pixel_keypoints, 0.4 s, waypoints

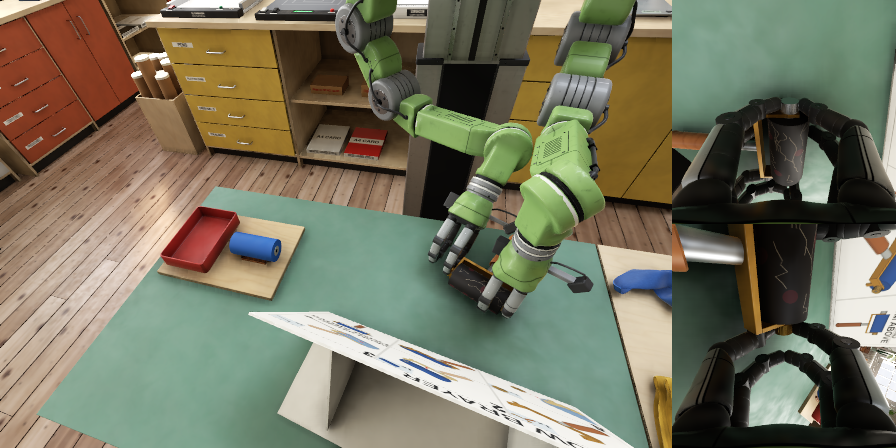R 214 78 685, -43 88 19, -50 -6 -86, 15, tips 18 -15 146, 18 16 146, -18 6 143, -18 -6 142. L 308 136 621, 8 68 73, -69 56 -45, 16, tips 18 22 146, 18 -10 147, -18 -40 146, -18 36 146. Base. Camera 603, -8 -68 -73

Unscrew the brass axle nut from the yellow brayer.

R634479503605556492603557510t500508497i500490496m500496498r500504498 L687551499663614505668603494t500489497i500516493m501520496r501481496 B500500500
